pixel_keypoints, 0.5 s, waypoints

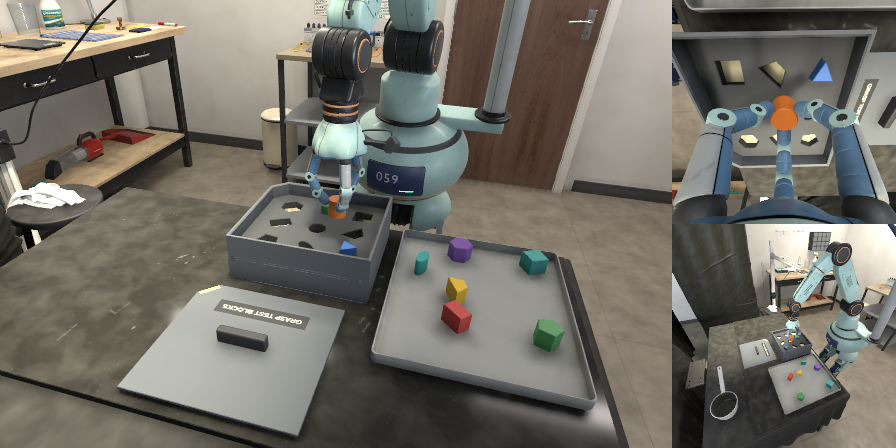R 3 -45 815, -3 87 49, -72 33 -62, 27, tips 0 -21 146, 18 11 146, -18 11 146. Base. Camera 1280, 3 -86 -51

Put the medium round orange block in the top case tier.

R482390547486476538474483551t500509496i488493494m512494494 B500500500
